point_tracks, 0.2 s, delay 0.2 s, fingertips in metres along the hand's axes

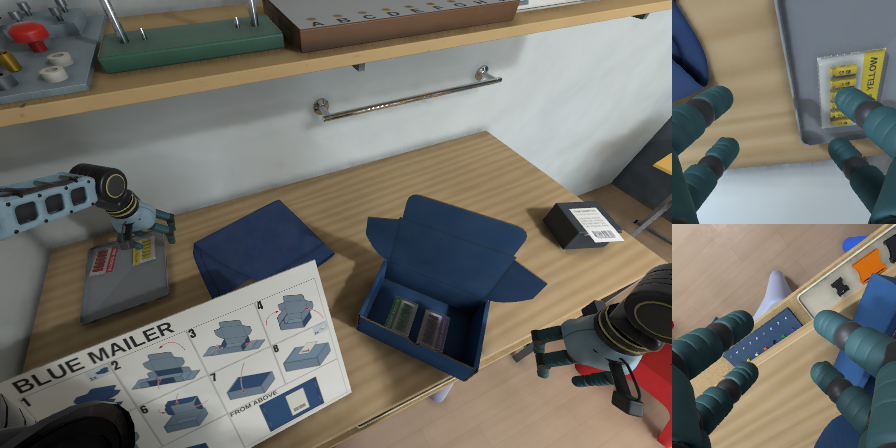R 366 229 490, 0 65 76, -97 -18 16, 35, tips 19 -25 131, 19 25 131, -19 26 131, -19 -25 131. L -455 31 755, -5 49 87, -97 18 -15, 59, tips 19 38 131, 19 -38 131, -19 -38 131, -19 38 131. Base. Camera 1496, 0 -66 -75
0: (609.6, 336.2, 0.399)
1: (577.1, 367.7, 0.486)
2: (540.7, 359.0, 0.494)
3 thumb: (0.019, -0.025, 0.131)
4 index: (0.019, 0.025, 0.131)
5 middle: (-0.019, 0.026, 0.131)
6 ring: (-0.019, -0.025, 0.131)
10: (127.6, 210.3, 0.650)
11: (137.2, 238.2, 0.749)
12: (170.8, 232.5, 0.761)
13 thumb: (0.019, 0.038, 0.131)
14 index: (0.019, -0.038, 0.131)
15 middle: (-0.019, -0.038, 0.131)
16 ring: (-0.019, 0.038, 0.131)
base: (0.000, 0.000, 0.000)

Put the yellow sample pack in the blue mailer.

0: (609.6, 336.5, 0.399)
1: (576.9, 367.9, 0.485)
2: (540.8, 359.3, 0.494)
6 ring: (-0.019, -0.026, 0.131)
10: (100.5, 213.2, 0.650)
11: (111.1, 240.3, 0.747)
12: (145.5, 230.6, 0.767)
13 thumb: (0.019, 0.037, 0.131)
14 index: (0.019, -0.037, 0.131)
